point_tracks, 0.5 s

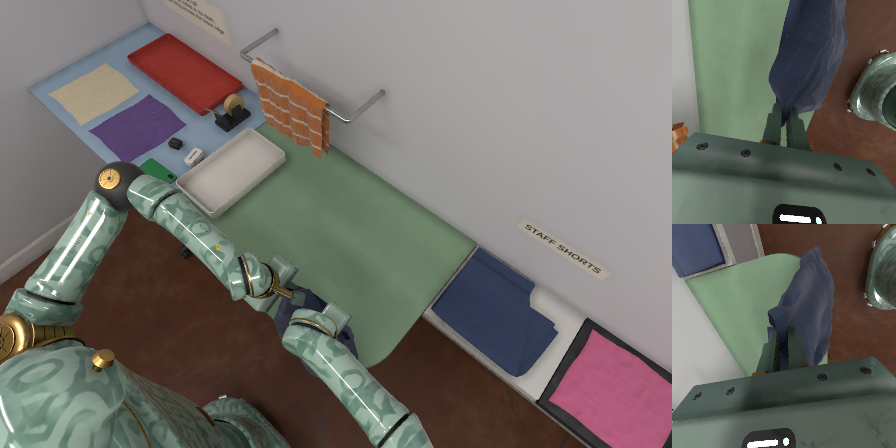R -4 229 870, 20 21 96, -60 79 -5, 12. L -105 147 911, 29 26 92, -59 80 -4, 9. Base. Camera 1129, -1 -51 -86
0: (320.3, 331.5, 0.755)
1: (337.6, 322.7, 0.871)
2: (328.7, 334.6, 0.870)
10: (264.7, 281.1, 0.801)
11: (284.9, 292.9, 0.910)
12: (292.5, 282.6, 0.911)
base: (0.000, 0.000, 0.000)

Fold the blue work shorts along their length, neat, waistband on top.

0: (321.8, 333.2, 0.754)
1: (338.0, 324.9, 0.869)
2: (330.6, 334.7, 0.868)
10: (266.0, 282.4, 0.798)
11: (286.3, 293.4, 0.909)
12: (293.1, 284.3, 0.910)
base: (0.000, -0.002, 0.000)
